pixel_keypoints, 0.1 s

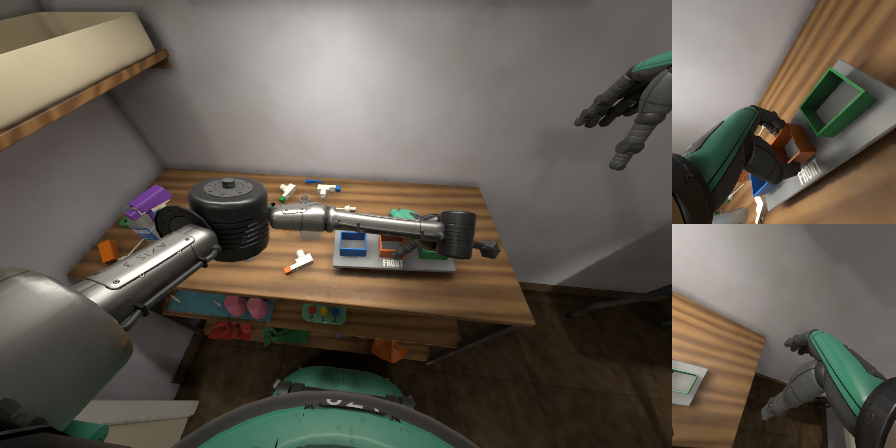R 398 -129 335, 2 62 78, 28 -76 59, 96, tips 15 -12 123, 21 106 124, 4 106 125, -13 107 122, -28 104 102. L 146 47 560, -33 56 76, -11 78 -62, 46, tips 18 -15 125, 24 -77 125, 6 -76 126, -10 -43 56, -22 -42 51. Base. Camera 542, -1 -62 -78

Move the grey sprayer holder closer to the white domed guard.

R860217497t500500500 L587487504557541513556516496t500460487i498521495m500521493r500501500l501501500 B500500500
